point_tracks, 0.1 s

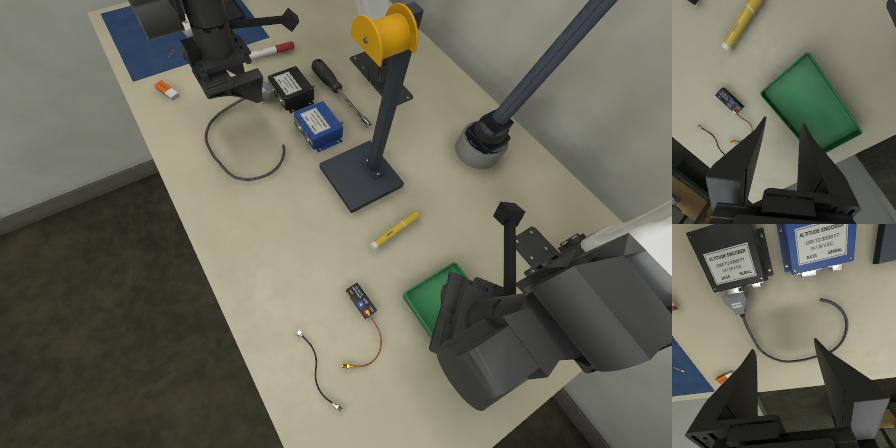R -167 -271 646, -7 42 90, 52 79 -33, 75. L 180 103 480, -12 30 95, 93 37 0, 45. Camera 589, 5 -44 -90
0: (236.7, 23.3, 0.537)
1: (238.5, 67.5, 0.661)
2: (259.7, 99.4, 0.630)
10: (511.6, 284.3, 0.367)
11: (480.7, 302.9, 0.480)
12: (438.9, 286.0, 0.480)

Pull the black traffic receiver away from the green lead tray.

10: (486.0, 288.9, 0.379)
11: (458.7, 297.0, 0.497)
12: (417.4, 290.5, 0.490)
